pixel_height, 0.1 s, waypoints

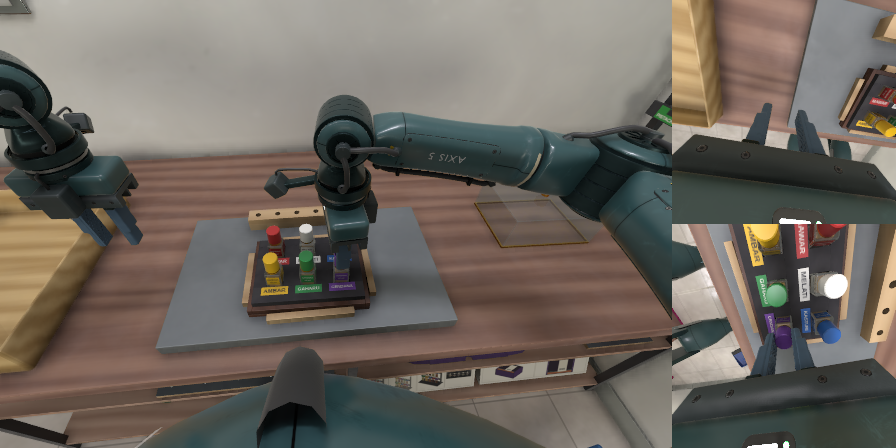R 8 364 293, 0 100 0, -16 0 99, 22. L -317 316 289, 0 100 1, 100 0 5, 34. Base. Camera 476, 0 71 70, 100 0 0

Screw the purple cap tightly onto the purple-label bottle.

R340253112500502500479 L117235160 B500500500
